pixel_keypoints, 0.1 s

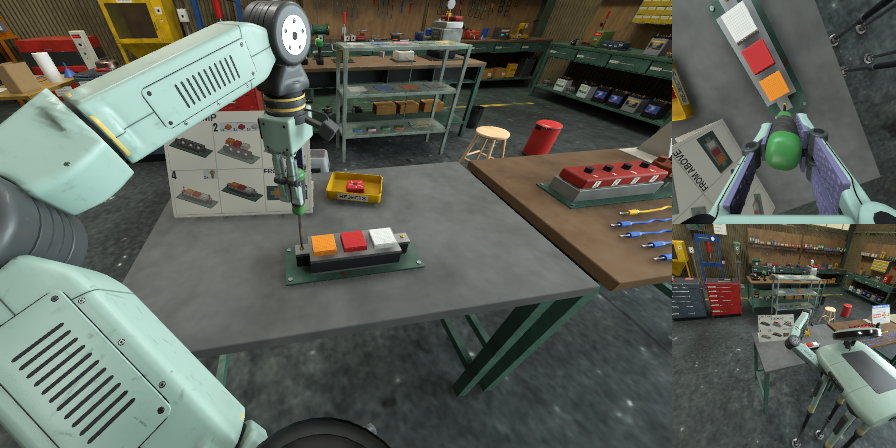R -79 -68 507, 0 75 66, -33 62 -71, 29. Base. Head -7 40. Camera 496, 0 -77 -64

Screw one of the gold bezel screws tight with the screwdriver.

R453355500458437498460456505
